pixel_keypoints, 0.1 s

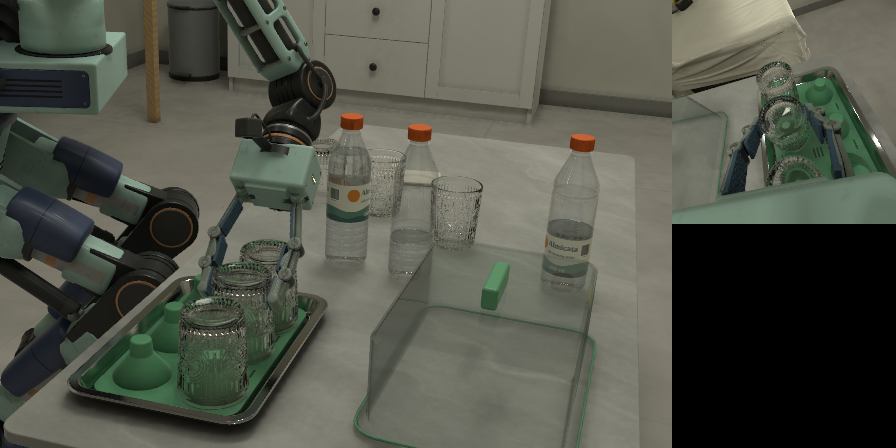R -108 72 1059, -23 87 -43, -96 -13 25, 71. Base. Camera 1005, 4 -93 -37

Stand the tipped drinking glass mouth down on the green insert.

R433465502440606503373591501
